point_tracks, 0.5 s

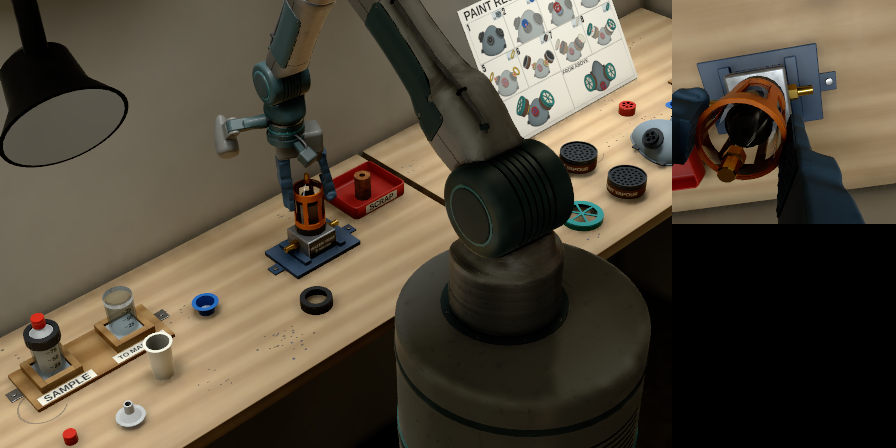R -76 -41 2003, 6 80 59, -97 19 -16, 57. Base. Camera 1279, -6 -80 -60
0: (286.8, 143.0, 1.932)
1: (313.3, 195.9, 2.009)
2: (271.2, 203.8, 1.997)
base: (0.000, 0.000, 0.000)

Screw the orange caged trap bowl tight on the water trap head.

0: (287.3, 144.7, 1.929)
1: (315.5, 195.2, 2.012)
2: (268.8, 207.3, 1.989)
